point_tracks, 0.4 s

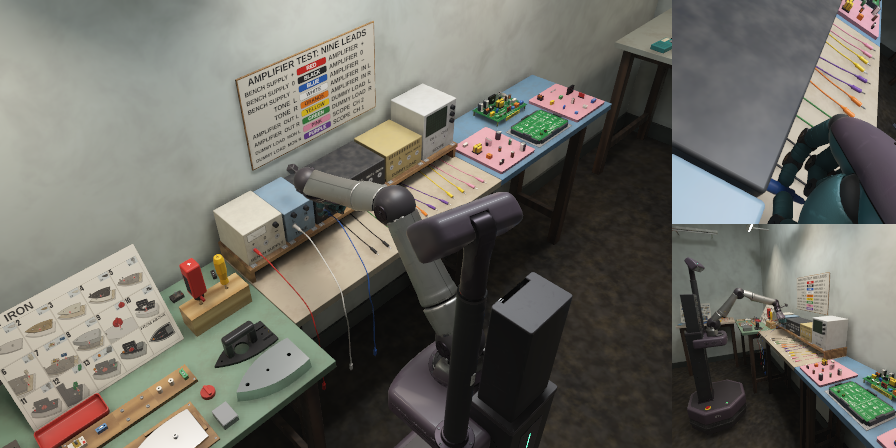R -23 -29 1889, -9 71 70, 76 -41 51, 0, tips 17 36 106, 20 55 108, 7 45 63, -10 43 56, -22 42 51. Base. Camera 2113, -6 -76 -65
0: (330.8, 185.0, 1.805)
1: (325.1, 215.1, 1.884)
2: (330.0, 212.5, 1.894)
3: (0.017, 0.036, 0.106)
4: (0.020, 0.055, 0.108)
5: (0.007, 0.045, 0.063)
6: (-0.010, 0.043, 0.056)
7: (-0.022, 0.042, 0.051)
base: (0.000, 0.000, 0.000)

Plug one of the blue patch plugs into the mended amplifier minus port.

0: (327.4, 183.0, 1.809)
1: (321.8, 213.1, 1.888)
2: (326.6, 210.6, 1.898)
3: (0.021, 0.056, 0.094)
4: (0.023, 0.036, 0.094)
